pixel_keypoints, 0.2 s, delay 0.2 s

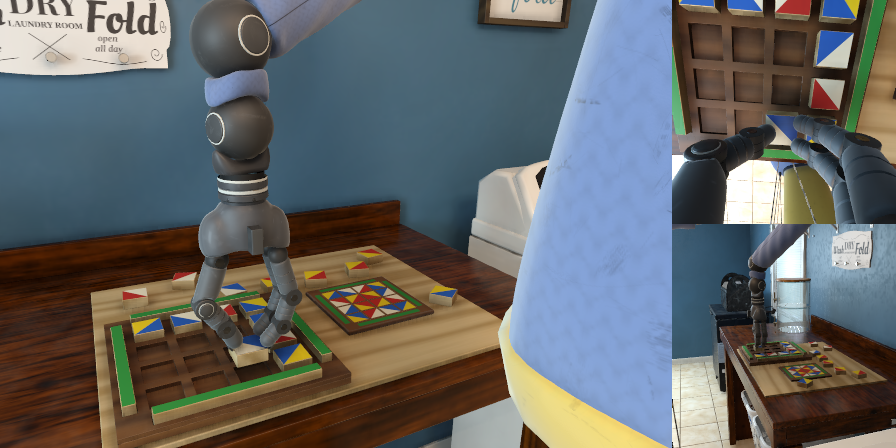R -114 139 656, -1 96 29, 89 -12 44, 19, tips 0 -21 177, 15 20 178, -15 20 179. Base. Camera 1310, 1 -96 -29

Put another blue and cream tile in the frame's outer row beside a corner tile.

R414541501409673504426666494t500509497i500494498m500492497 B500500500
